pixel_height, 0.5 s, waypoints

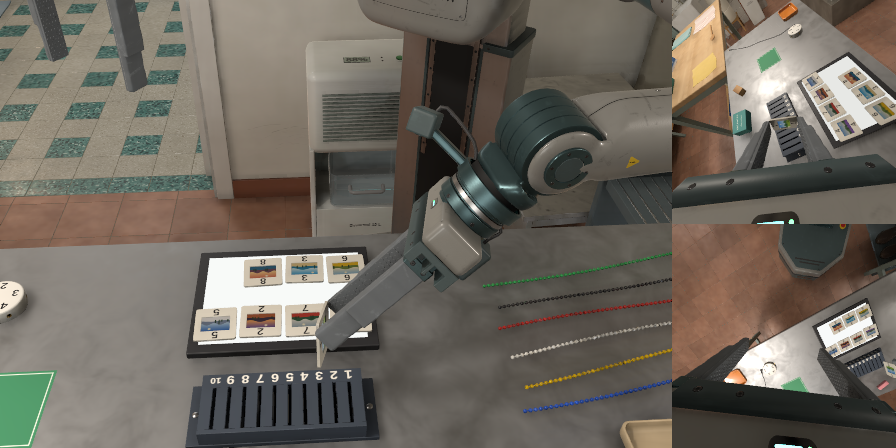R -285 347 719, 0 100 0, 83 0 -56, 128. L 0 487 444, -68 72 -11, 17 31 94, 49. Camera 612, 0 64 77, 100 0 0

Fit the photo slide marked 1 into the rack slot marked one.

R093062265500500500500 L366360091536475506494
